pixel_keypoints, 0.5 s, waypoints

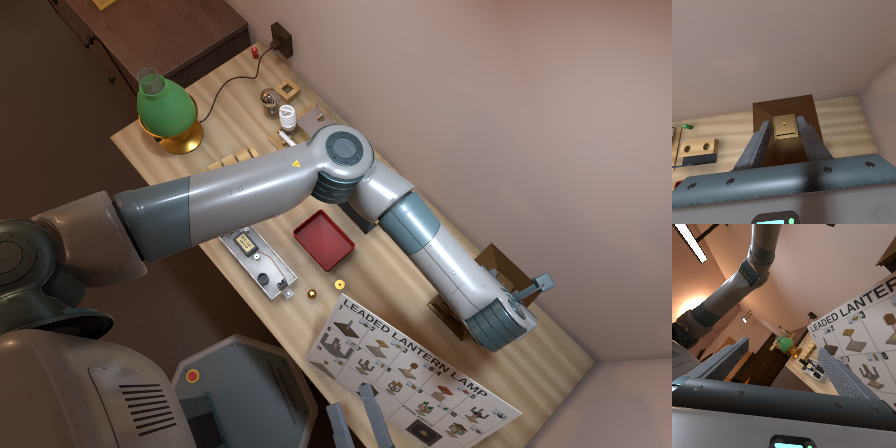R 29 324 771, -34 -90 27, 44 11 89, 128. L 342 126 865, 40 -8 91, 67 70 -24, 50. Base. Camera 1927, 3 -35 -94

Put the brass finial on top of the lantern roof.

R538860500497779500529746500 L609587493625599497605561497 B500500500
